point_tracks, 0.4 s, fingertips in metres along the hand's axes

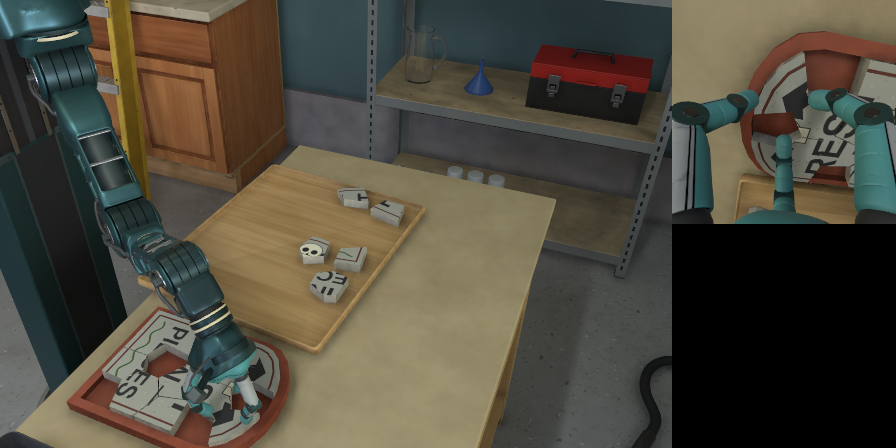R -166 280 1036, 2 82 58, -72 -39 58, 55, tips 0 -36 153, 31 18 153, -30 18 152. Base. Camera 899, -2 -81 -59
0: (220.6, 347.3, 0.967)
1: (244.7, 414.7, 1.015)
2: (215.0, 388.6, 1.058)
3 thumb: (0.000, -0.036, 0.153)
4 index: (0.031, 0.018, 0.153)
5 middle: (-0.030, 0.018, 0.152)
base: (0.000, 0.000, 0.000)

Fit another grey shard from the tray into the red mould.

0: (265.9, 289.2, 1.032)
1: (298.2, 348.5, 1.091)
2: (245.1, 338.1, 1.113)
3 thumb: (0.000, -0.046, 0.153)
4 index: (0.039, 0.023, 0.153)
5 middle: (-0.039, 0.023, 0.152)
